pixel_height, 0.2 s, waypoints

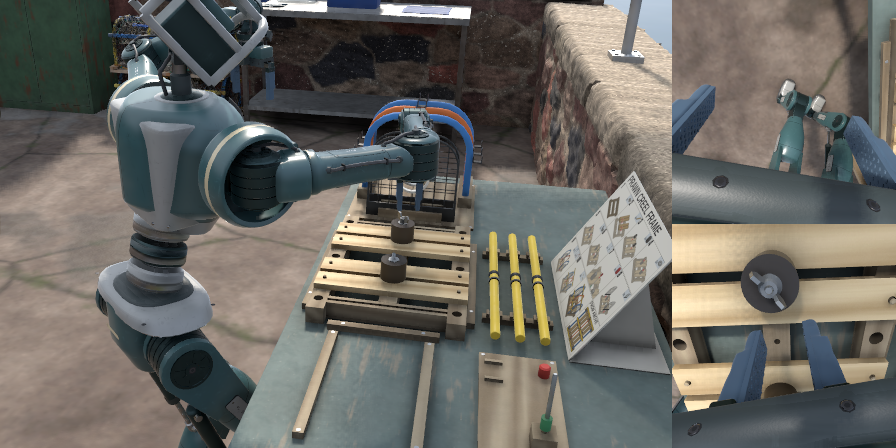R 187 673 1530, 0 100 0, 100 0 0, 32. L -210 468 1789, 0 100 -1, 80 -1 -61, 110. Base. Camera 826, 1 43 90, 100 -2 0

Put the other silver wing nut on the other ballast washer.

R414212155500510500500 L252090359 B500500500
